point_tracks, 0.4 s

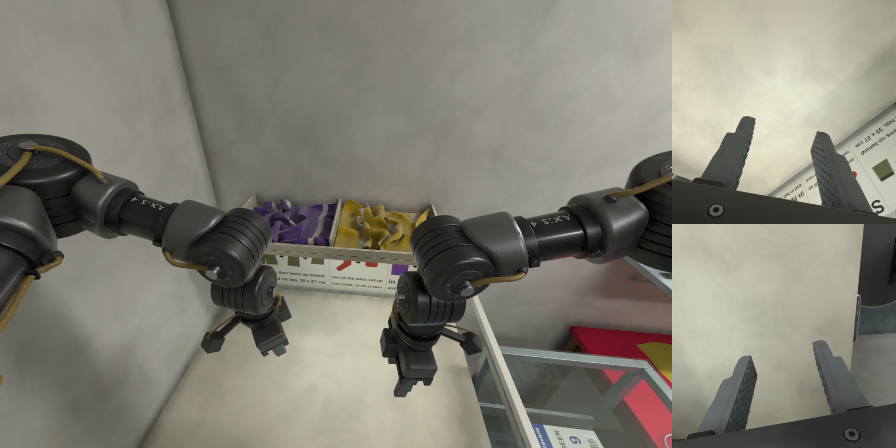R 112 272 511, -9 82 57, 2 57 -82, 48. L -123 230 573, 5 66 75, -45 -65 61, 48. Base. Head 7 31. Camera 990, 0 -85 -52
0: (412.7, 333.4, 0.443)
1: (392.9, 355.1, 0.539)
2: (400.4, 392.9, 0.483)
10: (259.6, 310.8, 0.483)
11: (269.3, 321.7, 0.593)
12: (280.0, 351.7, 0.552)
base: (0.000, 0.000, 0.000)
head: (0.122, 0.549)

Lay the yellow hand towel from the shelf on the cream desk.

0: (421.4, 302.5, 0.446)
1: (399.2, 324.0, 0.548)
2: (416.5, 358.0, 0.498)
10: (271.1, 285.2, 0.485)
11: (277.5, 298.4, 0.597)
12: (294.4, 323.8, 0.561)
head: (0.121, 0.550)
